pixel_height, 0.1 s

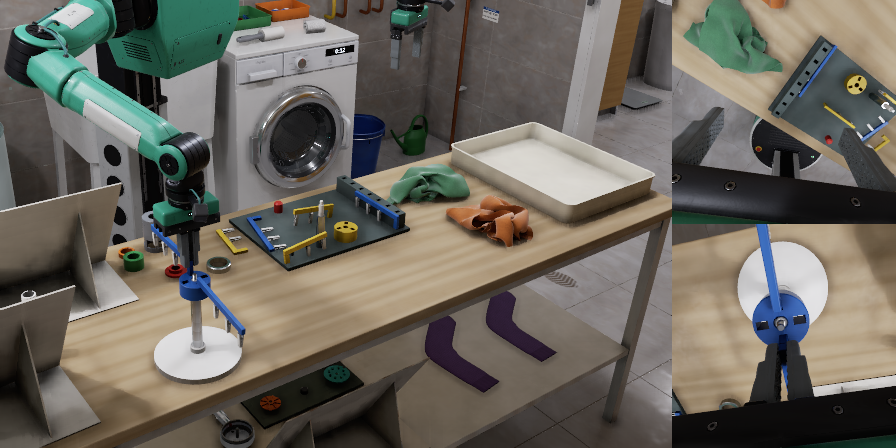R -240 803 1314, 0 100 0, -82 0 -58, 7. L 197 601 1961, 0 100 0, -50 0 -87, 110. Base. Camera 1017, 2 48 88, 100 -4 0

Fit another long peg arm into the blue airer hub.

R188260209500500500493 L405057416 B500500500
